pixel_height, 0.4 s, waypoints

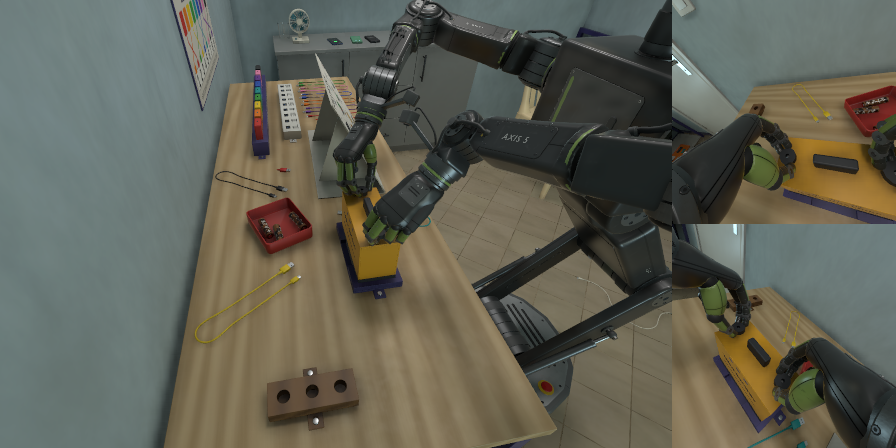R 58 427 591, 20 95 -25, -79 0 -62, 17, tips 15 31 124, 23 63 124, 5 64 124, -10 40 61, -21 39 55. L 82 427 456, -19 96 22, 74 -1 68, 19, tips 15 -31 124, 23 -65 125, 7 -64 124, -10 -41 62, -21 -40 56. Base. Camera 566, 0 67 74, 100 0 0

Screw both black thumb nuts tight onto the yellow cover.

R362188139502560498486t502518494i500493498m500491497r500501496l500501497 L379230139500580500484t501483495i499511497m500507498r500500498l500499498 B500500500
